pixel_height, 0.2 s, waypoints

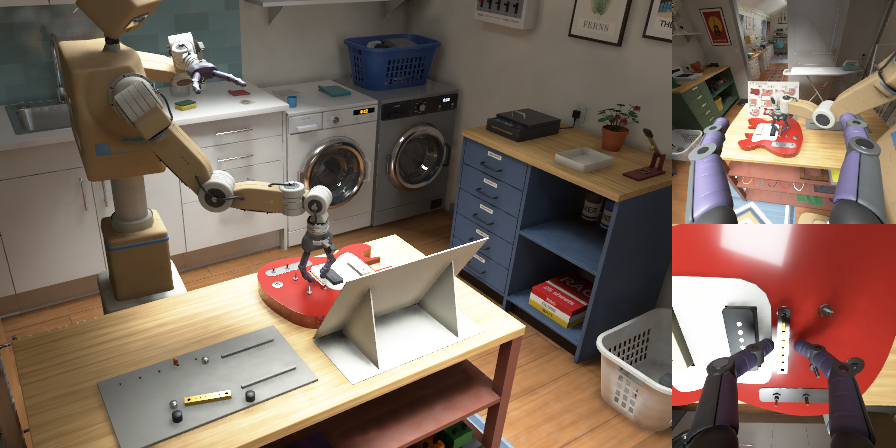R -31 915 1462, -1 100 1, -86 0 -51, 22, tips 0 -20 146, 0 19 147. L -331 465 1782, 61 21 -77, -78 0 -62, 126, tips 0 75 146, 0 -74 147. Base. Camera 979, 1 46 89, 100 -3 0

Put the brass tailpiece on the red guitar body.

R315269084501500500508t500496500i500504500 L219086514500500500500 B500500500
